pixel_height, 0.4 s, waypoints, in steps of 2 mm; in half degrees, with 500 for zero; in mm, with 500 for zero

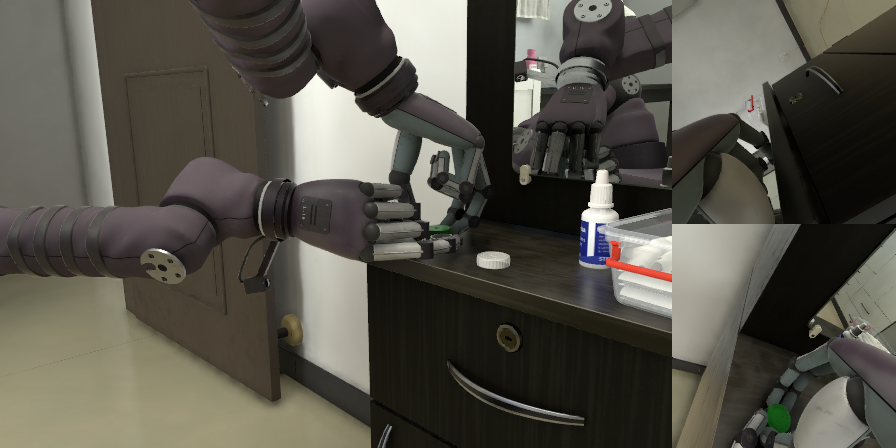R 102 150 652, 2 100 4, 96 -3 27, 20, tips 16 25 139, 25 58 140, 7 62 140, -9 37 58, -23 36 51. L 98 155 633, 92 12 37, -37 0 93, 30, tips 16 -11 139, 15 -73 140, 7 -38 66, -9 -36 57, -23 -36 52. Camera 789, -1 21 98, 100 4 0

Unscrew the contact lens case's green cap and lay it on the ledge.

R433226319500499500485t501548477i495478490m497473485r500500500l500500500 L435234317500501500485t503457488i504544481m500500500r500501500l500500500
